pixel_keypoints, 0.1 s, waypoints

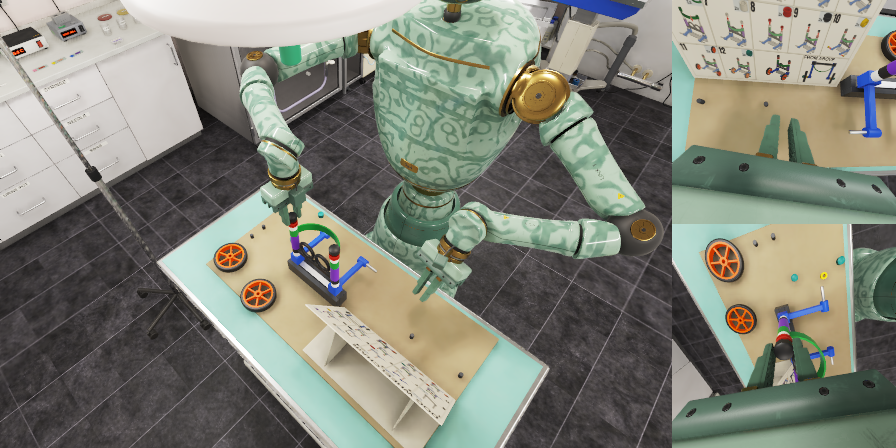R -106 -19 935, 1 63 78, 72 -55 43, 25. L 202 162 923, -40 78 47, -60 -62 51, 14. Base. Camera 958, -2 -62 -78

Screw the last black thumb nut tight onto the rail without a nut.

R450433501451488510459487490 L611544499579594500589608500 B500500499
